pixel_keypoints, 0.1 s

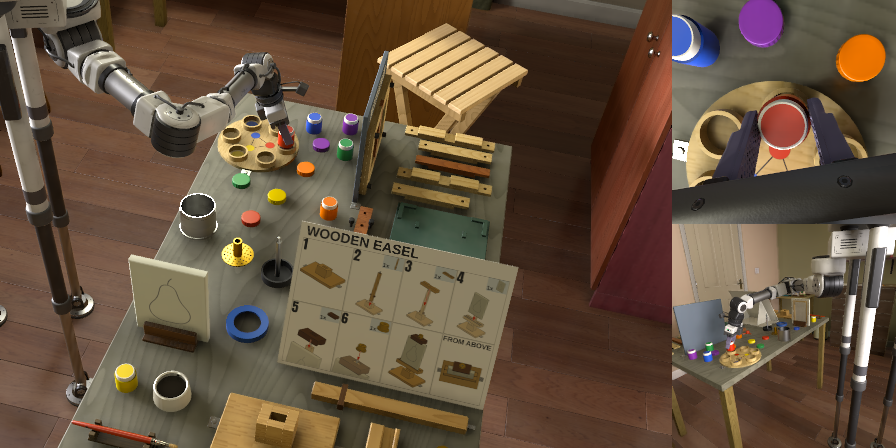R -126 -231 2187, 26 63 73, 20 70 -68, 42. Base. Camera 1452, 8 -70 -71

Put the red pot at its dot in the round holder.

R435317503448358502452379504 B500500500
